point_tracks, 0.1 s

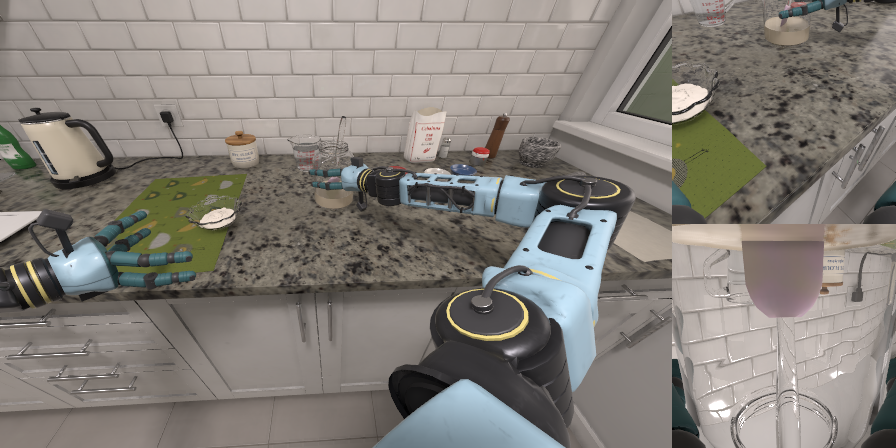R -3 -154 711, -57 -32 75, -81 36 -47, 112, tips 19 -73 127, 19 73 128, -19 76 125, -19 -75 126. L -290 30 419, 60 -30 74, 79 38 -49, 112, tips 18 87 118, 19 -86 119, -19 -87 118, -19 87 118. Camera 1326, 0 -79 -61
0: (360.7, 178.1, 0.620)
1: (351.5, 165.2, 0.741)
2: (315.1, 176.7, 0.680)
3: (0.019, -0.073, 0.127)
4: (0.019, 0.073, 0.128)
5: (-0.019, 0.076, 0.125)
6: (-0.019, -0.075, 0.126)
10: (69.3, 271.5, 0.330)
11: (185.8, 257.4, 0.386)
12: (151.6, 225.8, 0.451)
13: (0.018, 0.087, 0.118)
14: (0.019, -0.086, 0.119)
15: (-0.019, -0.087, 0.118)
16: (-0.019, 0.087, 0.118)

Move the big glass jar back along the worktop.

0: (363.2, 179.2, 0.614)
1: (353.5, 166.0, 0.735)
2: (316.9, 177.6, 0.674)
3: (0.019, -0.089, 0.116)
4: (0.019, 0.089, 0.117)
5: (-0.019, 0.095, 0.112)
6: (-0.019, -0.091, 0.115)
10: (68.9, 271.4, 0.330)
11: (185.4, 257.3, 0.387)
12: (151.3, 225.8, 0.451)
13: (0.018, 0.087, 0.119)
14: (0.019, -0.087, 0.117)
16: (-0.019, 0.088, 0.118)
